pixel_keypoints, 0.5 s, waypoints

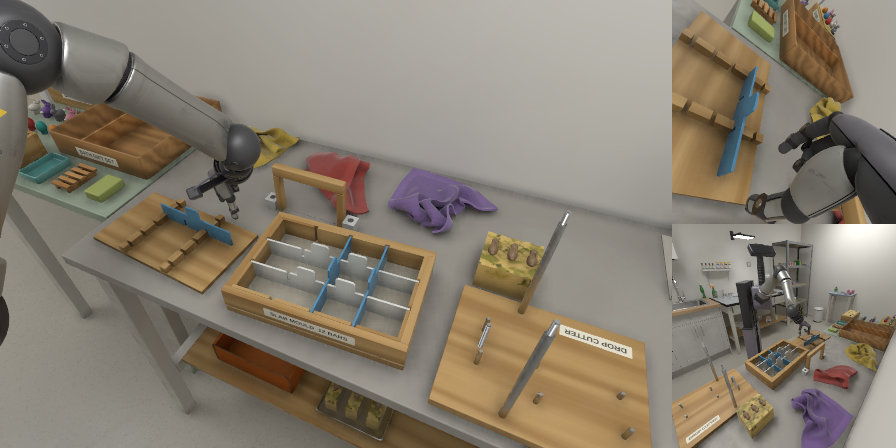R -211 -37 819, 2 74 68, -56 -55 62, 32, tips 12 9 105, 13 70 106, 5 37 63, -9 34 55. Base. Camera 651, -2 -73 -68

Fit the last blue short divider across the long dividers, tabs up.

R340380556364460559349449542t500500500i500500500m500500500r500500500
